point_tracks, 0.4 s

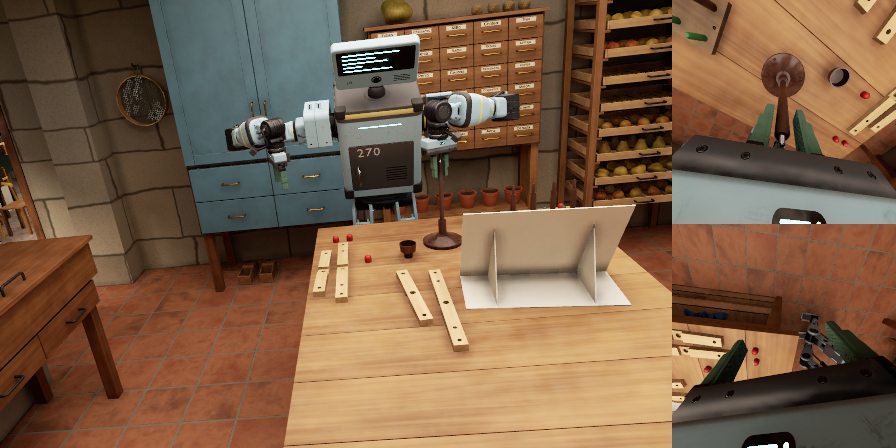R -208 -156 1948, 11 93 36, -32 -31 89, 110. L 352 -173 1741, 11 93 36, -94 21 -27, 28. Base. Camera 1567, -11 -93 -36
0: (275.5, 150.9, 1.904)
1: (284.2, 186.0, 1.890)
2: (276.6, 177.7, 2.006)
10: (437.6, 136.9, 1.698)
11: (432.6, 173.2, 1.734)
12: (445.1, 170.5, 1.747)
base: (0.000, 0.000, 0.000)

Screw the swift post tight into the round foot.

0: (275.5, 150.9, 1.904)
1: (284.2, 186.1, 1.890)
2: (276.6, 177.8, 2.006)
10: (437.8, 136.8, 1.697)
11: (438.4, 173.8, 1.719)
12: (439.8, 169.8, 1.762)
